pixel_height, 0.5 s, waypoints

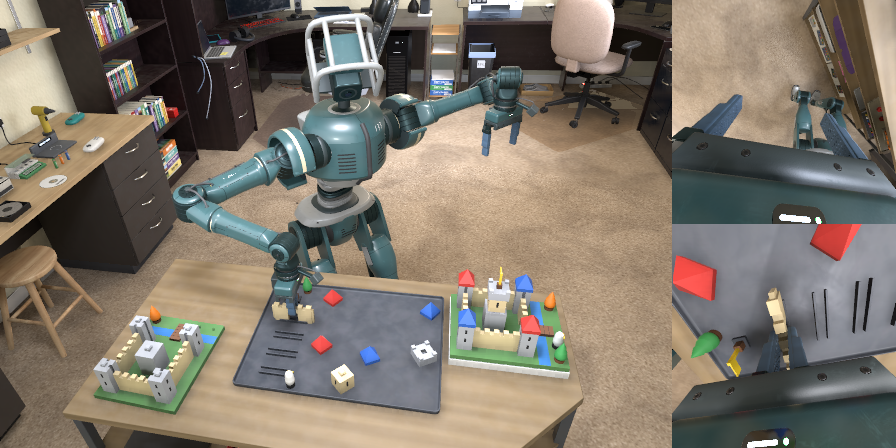R -169 955 986, 0 100 -1, -21 -1 -98, 12. L 460 691 1377, 1 100 0, -84 0 -55, 110. Base. Camera 1006, -3 57 82, 100 5 0

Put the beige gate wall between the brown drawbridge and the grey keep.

R289303070500500500488 L499145315 B500500500
